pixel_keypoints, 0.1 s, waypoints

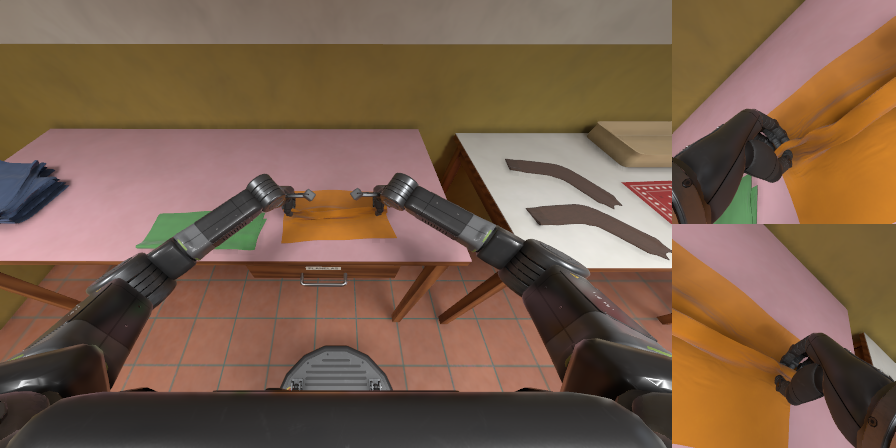R 140 -43 759, 1 60 80, 0 -80 60, 7, tips 16 39 121, 20 58 123, 4 64 123, -13 62 122, -28 63 109. L -153 -40 757, 0 60 80, 0 80 -60, 8, tips 17 -40 119, 21 -61 123, 4 -66 123, -12 -67 122, -27 -69 110. Base. Head 0 52. Camera 1411, 0 -61 -80

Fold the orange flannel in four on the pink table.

R546443503540488498539475506t500493503i501502501m500501499r500498500l500499500 L448443505454489498455476507t499510504i500499501m500501501r500507500l500506500 B500500500 E500500
